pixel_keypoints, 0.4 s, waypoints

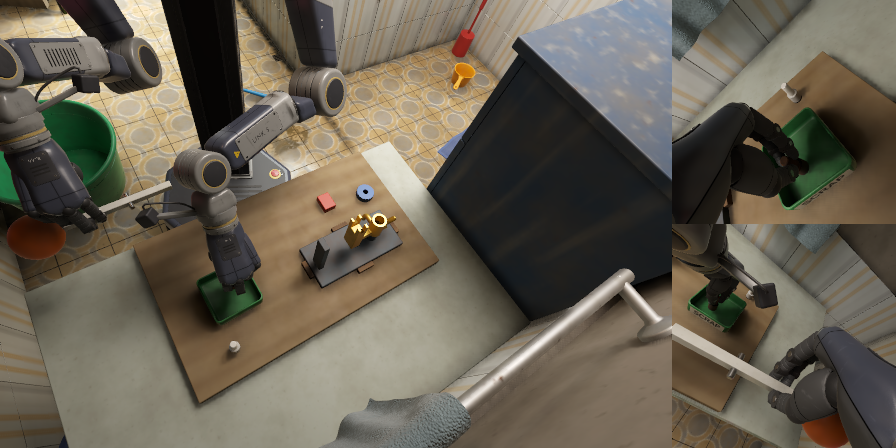R -396 -15 599, -15 45 88, 52 79 -32, 7, tips 16 33 125, 25 54 126, 7 55 126, -10 43 56, -22 42 51. L -204 108 719, -15 45 88, -44 -83 35, 3, tips 15 -36 124, 24 -53 125, 7 -54 126, -11 -43 56, -22 -42 50. Base. Camera 783, 15 -45 -88

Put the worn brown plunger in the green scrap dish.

R219422500256477498259491502t503518494i497490496m499491496r500500500l501499501 L388548507394576504397588507t500488496i498507498m499506497r500500500l500500500 B500500500
